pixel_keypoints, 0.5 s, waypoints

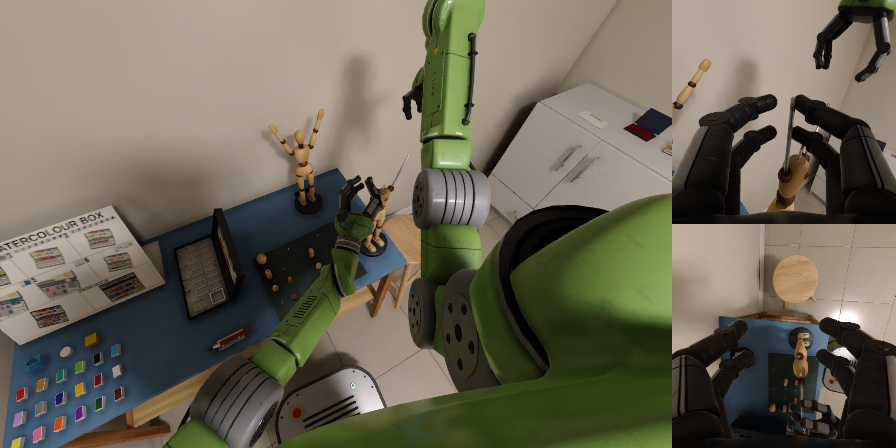R 226 -255 680, 14 35 93, 54 76 -37, 69, tips 18 -43 146, 18 43 147, -18 43 147, -18 -43 146. L 74 -101 701, 27 -92 29, 90 14 -40, 14, tips 19 15 146, 18 -15 146, -18 -15 147, -18 15 146. Base. Head -23 56. Camera 1626, 0 -56 -83

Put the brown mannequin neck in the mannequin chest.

R598287500576330502601365498t500500500i500500500m500500500r500500500 L515502503535440501519438505t500499500i500500500m500499500r500501500 B500500500
